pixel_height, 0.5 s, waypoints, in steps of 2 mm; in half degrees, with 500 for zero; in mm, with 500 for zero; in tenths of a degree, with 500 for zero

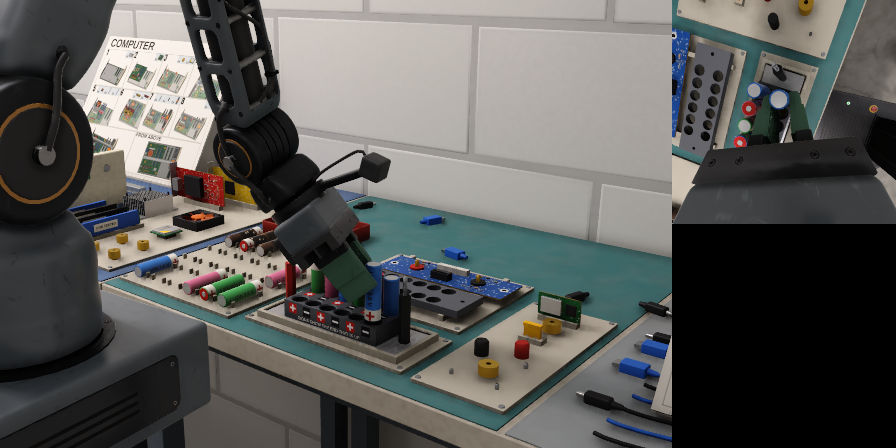R 24 333 883, 59 79 -15, -24 0 -97, 16. Base. Camera 1213, 0 29 96, 100 1 0

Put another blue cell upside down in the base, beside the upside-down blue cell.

R359286436500500500484 B500500500
